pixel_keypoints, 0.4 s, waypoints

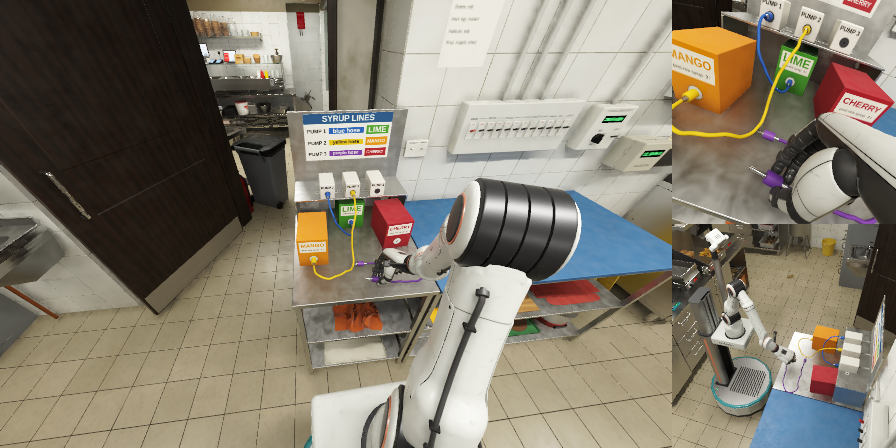R 172 216 895, -30 75 59, -2 -62 78, 13, tips 21 48 177, 34 84 178, 9 80 177, -14 61 80, -31 59 73. Base. Camera 795, 0 -77 -64

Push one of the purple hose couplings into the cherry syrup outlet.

R586533521571566520572562509t502523493i498487496m499489495r500501500l501500500 B500500500
